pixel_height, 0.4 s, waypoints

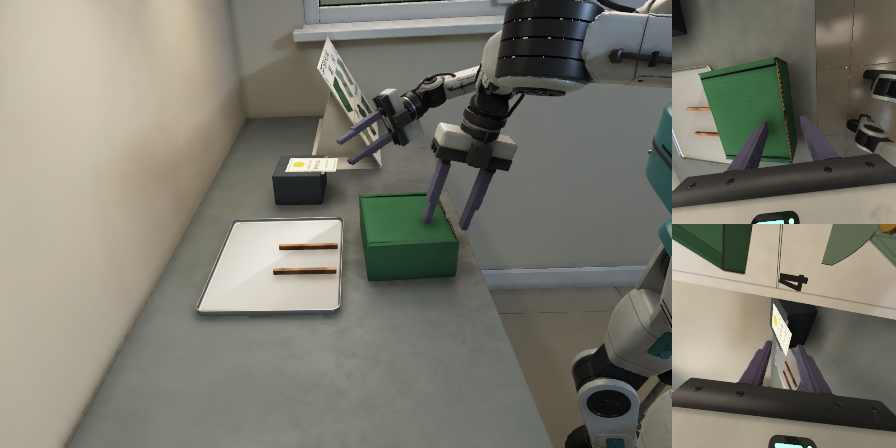R 9 424 1052, -82 37 -44, 42 90 -3, 44. L 180 447 758, -26 97 -1, 97 26 3, 60. Base. Camera 523, -2 51 86, 100 5 0

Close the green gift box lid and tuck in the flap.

R344150098500500500500 L445215082500500499499
